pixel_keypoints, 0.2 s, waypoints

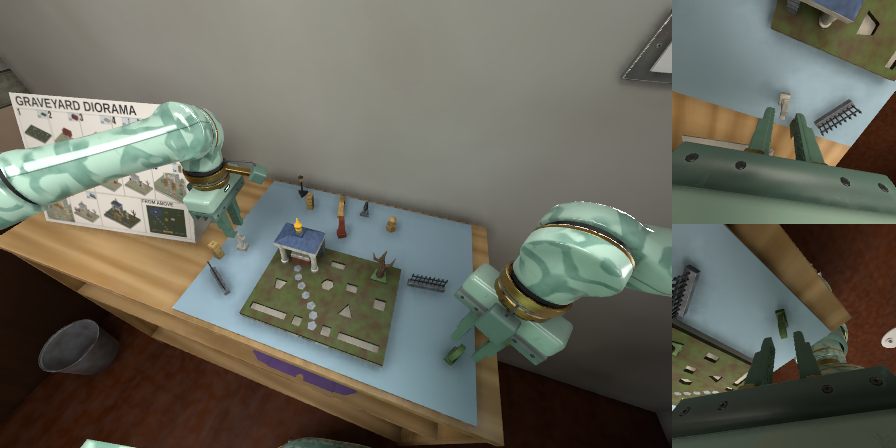R 202 181 379, -17 75 64, 62 59 -52, 25. L -216 4 525, 0 67 74, -20 73 -65, 24. Base. Camera 1282, 0 -67 -74

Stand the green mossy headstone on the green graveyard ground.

R675618538614663530640699532
